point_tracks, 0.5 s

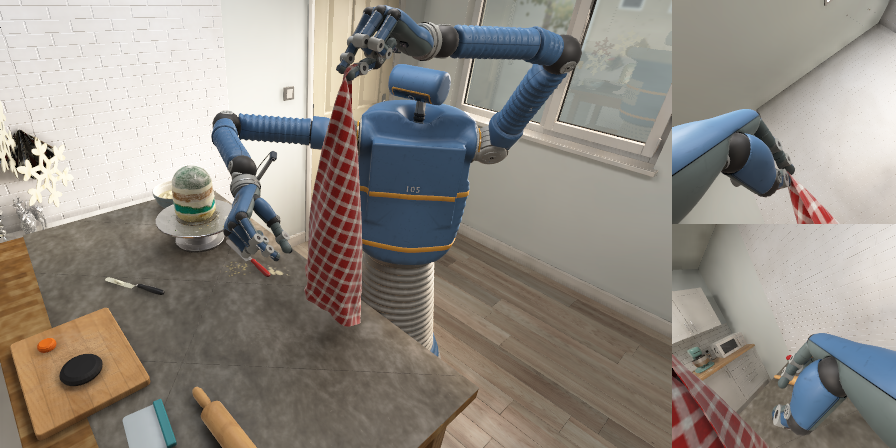R -157 70 1141, 65 76 -8, -47 32 -82, 19, tips 26 44 198, 36 106 200, 4 70 119, -18 65 107. L 31 -356 961, -63 75 -21, 40 54 74, 0, tips 22 -64 198, 38 -79 200, 11 -72 102, -19 -69 90. Camera 960, 5 -86 -50
0: (248.5, 215.5, 1.151)
1: (280.9, 246.6, 1.156)
2: (272.5, 251.8, 1.125)
3: (0.026, 0.044, 0.198)
4: (0.036, 0.106, 0.200)
5: (0.004, 0.070, 0.119)
6: (-0.018, 0.065, 0.107)
10: (380.6, 31.3, 0.986)
11: (350.3, 69.7, 0.968)
12: (347.0, 62.5, 0.954)
13: (0.022, -0.064, 0.198)
14: (0.038, -0.079, 0.200)
15: (0.011, -0.072, 0.102)
16: (-0.019, -0.069, 0.090)

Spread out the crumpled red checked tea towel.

0: (247.0, 238.9, 1.148)
1: (279.3, 270.0, 1.157)
2: (271.3, 275.8, 1.125)
3: (0.026, 0.043, 0.198)
5: (0.003, 0.070, 0.119)
6: (-0.018, 0.065, 0.106)
10: (386.4, 32.9, 1.001)
11: (347.0, 66.2, 1.007)
12: (343.1, 58.7, 0.995)
13: (0.029, -0.089, 0.189)
14: (0.035, -0.058, 0.190)
15: (0.011, -0.072, 0.101)
16: (-0.018, -0.068, 0.090)
